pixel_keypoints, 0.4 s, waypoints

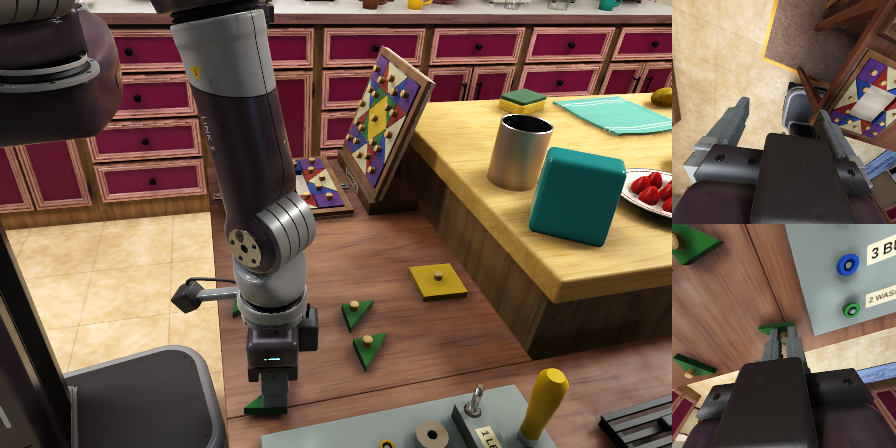R -70 191 556, -5 83 55, 8 55 -83, 12. L -188 -382 1107, -4 83 56, 42 52 -74, 94. Base. Camera 502, 5 -83 -55

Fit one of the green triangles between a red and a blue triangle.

R440563514442672503442692521 L415168500426262500411243500 B500500500
